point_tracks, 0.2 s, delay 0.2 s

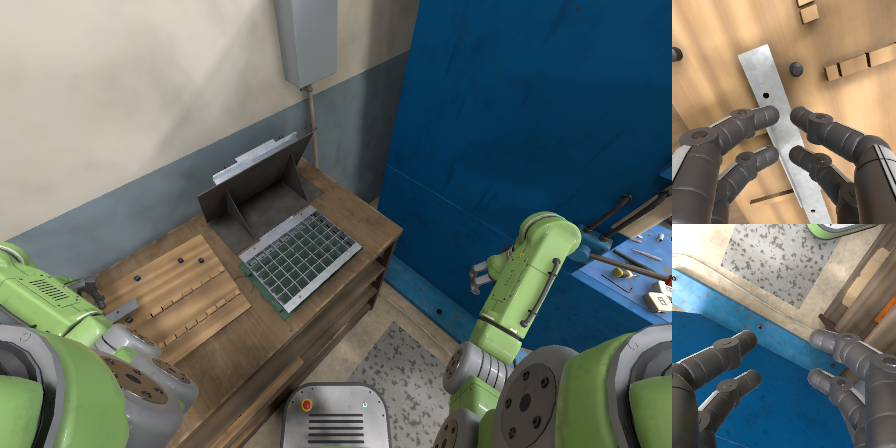R 416 173 711, -1 60 80, -97 -18 13, 40, tips 18 -28 146, 18 28 147, -18 28 147, -18 -28 147. L -637 232 679, 1 61 79, 36 74 -57, 8, tips 18 12 146, 18 -12 146, -18 -12 146, -18 12 147. Base. Head 0 53. Camera 778, 1 -60 -80
0: (510.6, 265.4, 0.615)
1: (498.2, 288.4, 0.707)
2: (475.2, 283.7, 0.715)
3: (0.018, -0.028, 0.146)
4: (0.018, 0.028, 0.147)
5: (-0.018, 0.028, 0.147)
6: (-0.018, -0.028, 0.147)
10: (51.2, 293.6, 0.583)
11: (90.3, 316.6, 0.671)
12: (92.2, 306.8, 0.686)
13: (0.018, 0.012, 0.146)
14: (0.018, -0.012, 0.146)
15: (-0.018, -0.012, 0.146)
16: (-0.018, 0.012, 0.147)
base: (0.000, 0.000, 0.000)
head: (0.000, 0.933)

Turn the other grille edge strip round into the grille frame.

0: (510.5, 265.3, 0.615)
1: (498.2, 288.3, 0.707)
2: (475.2, 283.6, 0.715)
10: (16.8, 307.8, 0.570)
11: (63.0, 328.0, 0.659)
12: (61.1, 319.6, 0.672)
13: (0.018, 0.011, 0.146)
